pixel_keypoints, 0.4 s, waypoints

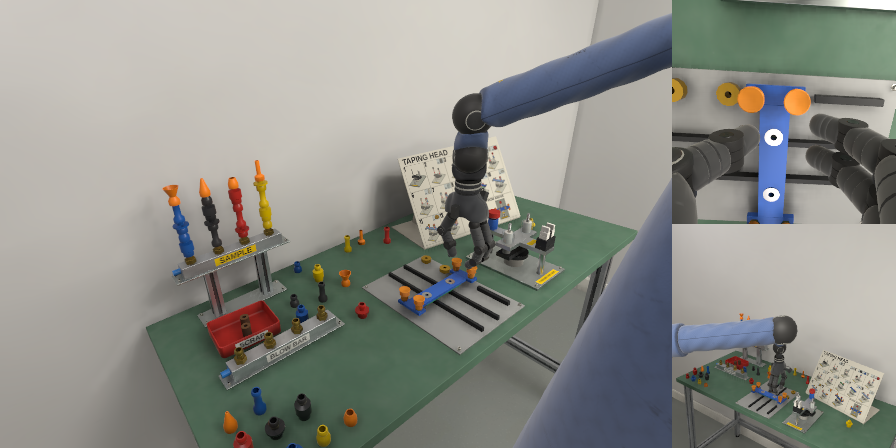R 328 79 1016, 8 89 44, 59 32 -74, 41, tips 0 -33 177, 15 31 178, -15 31 178. Base. Camera 1495, -7 -89 -44

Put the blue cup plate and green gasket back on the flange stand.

R604515487592568491613585485t500500500i500500500m500500500 B500500500
